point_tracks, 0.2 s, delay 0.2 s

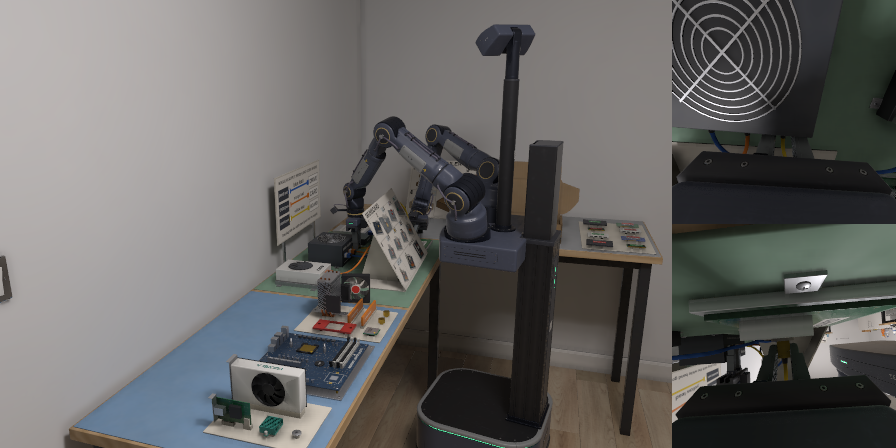R 308 48 2463, -32 60 -74, 94 8 -34, 17. L 83 86 2339, 5 97 25, 34 -25 91, 20. Base. Camera 748, -2 -96 -26
0: (414.9, 217.6, 2.551)
1: (404.4, 234.2, 2.469)
2: (413.0, 235.0, 2.457)
10: (354.6, 215.2, 2.310)
11: (357.4, 243.2, 2.357)
12: (354.3, 246.0, 2.321)
base: (0.000, 0.000, 0.000)

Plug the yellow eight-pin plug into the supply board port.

0: (414.7, 216.6, 2.549)
1: (406.3, 234.1, 2.466)
2: (411.0, 234.5, 2.459)
10: (355.2, 215.4, 2.307)
11: (357.2, 244.0, 2.347)
12: (355.6, 245.5, 2.329)
